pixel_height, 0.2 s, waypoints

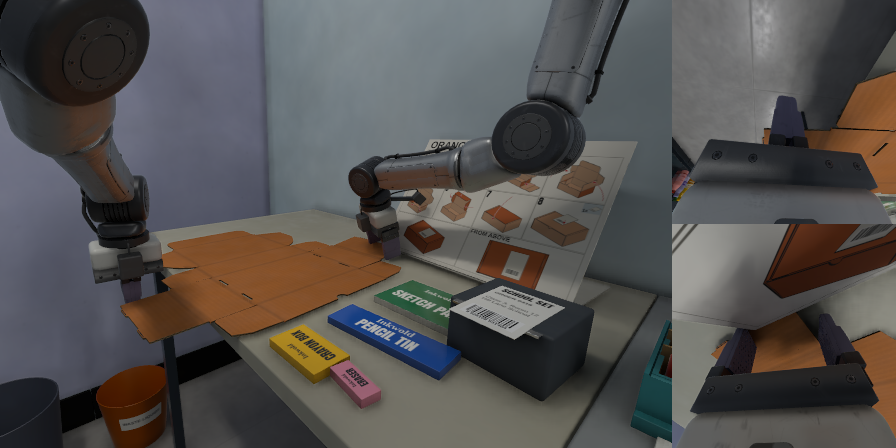R 115 235 785, 23 95 23, 32 14 -94, 78. L -342 260 536, -5 100 5, 79 0 61, 0. Base. Camera 260, 0 23 97, 100 -1 0

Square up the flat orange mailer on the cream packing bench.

R382243024501503502460 L131298000500500500500 B500500500
